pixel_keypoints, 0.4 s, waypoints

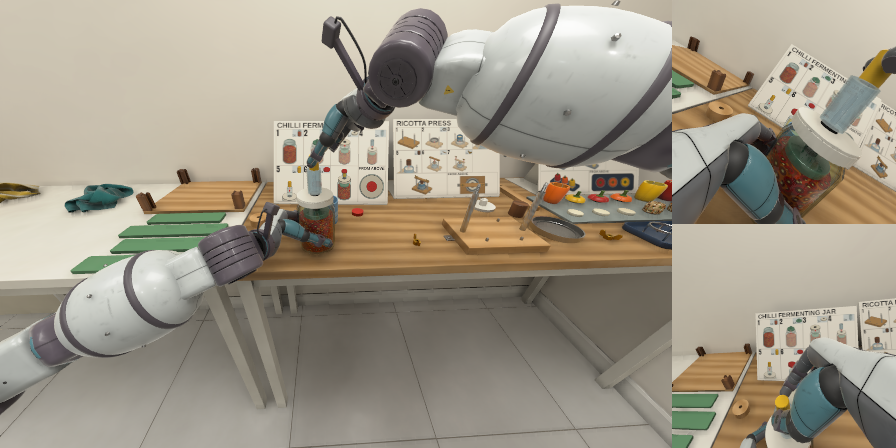R -44 -148 491, -61 62 50, 14 -53 83, 9, tips 22 37 153, 24 79 155, 9 55 79. L -56 18 601, 77 17 62, 49 46 -74, 89, tips 21 0 155, 29 -109 155, 6 -110 155. Camera 381, 0 -85 -53

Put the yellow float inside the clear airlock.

R522305424481389414487379454t500485500i498514500m500499511 L436497501486522510471497492t501469501i499523498m501511499
